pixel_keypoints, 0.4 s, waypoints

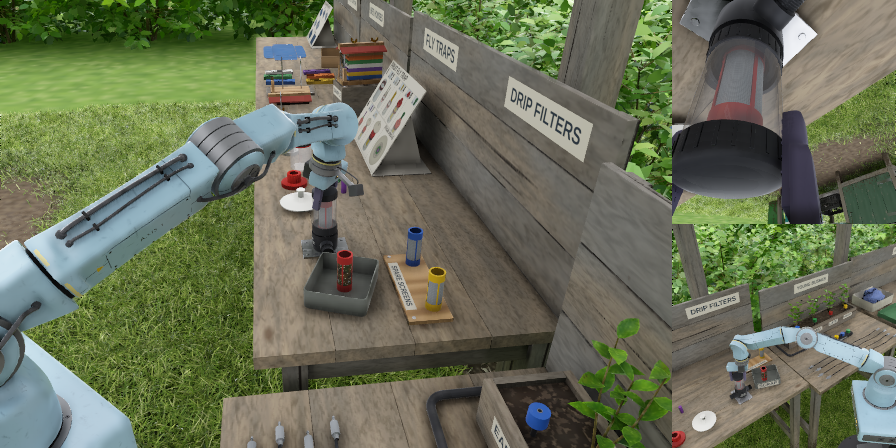R -40 -46 1170, -18 81 56, -47 43 -77, 56. Camera 669, 1 -87 -49

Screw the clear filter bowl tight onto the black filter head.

R479397503490460496463467528
